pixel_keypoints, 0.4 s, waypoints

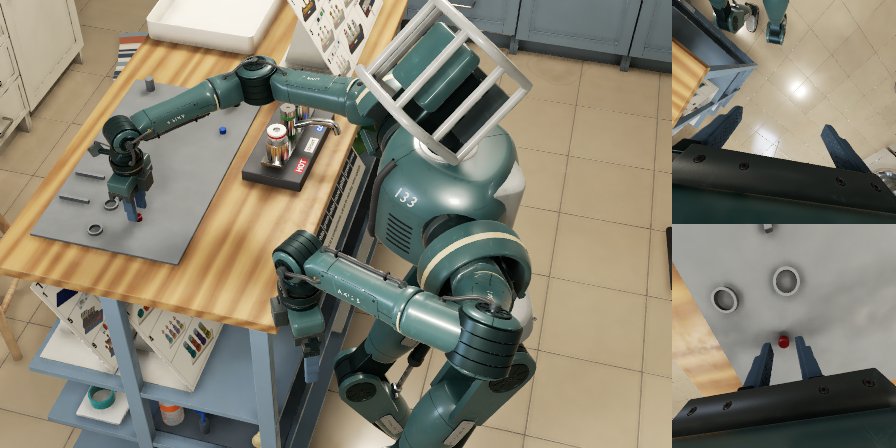R -427 -31 2066, 0 70 71, 30 -68 67, 32. L -53 193 1537, 0 70 71, 25 69 -68, 110. Base. Camera 1485, 0 -70 -71

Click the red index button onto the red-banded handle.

R294421505300487509304478499 B500500500
